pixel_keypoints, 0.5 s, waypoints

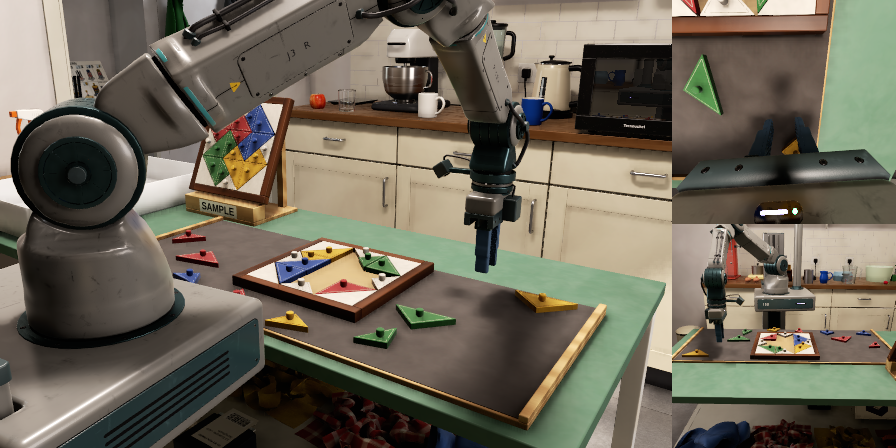R 246 61 985, 0 96 29, 52 -25 82, 30. Base. Camera 423, 0 -96 -29

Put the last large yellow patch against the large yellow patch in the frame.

R713473474702589474710573475 B500500500
